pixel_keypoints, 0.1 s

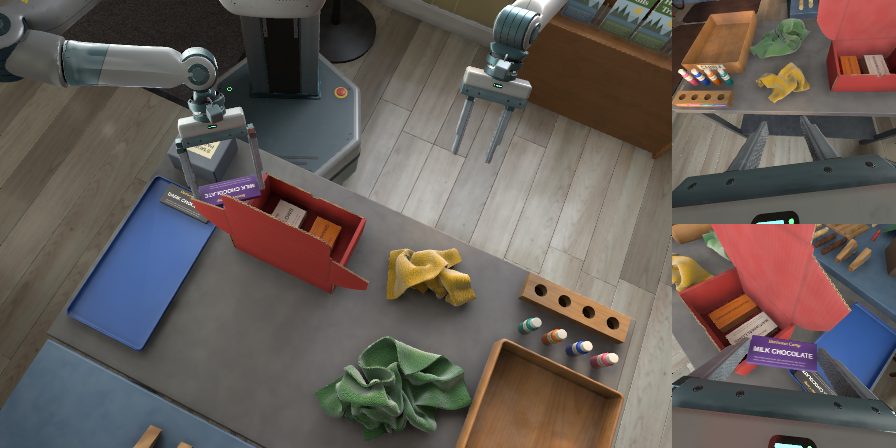R -227 -73 1184, 13 85 52, -96 23 -13, 125. L 289 -152 1182, -20 85 49, -96 -26 6, 60. Base. Camera 1224, 5 -35 -93

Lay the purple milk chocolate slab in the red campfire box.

R416385496451464489386463500 L654312501616385501653400501 B500500500
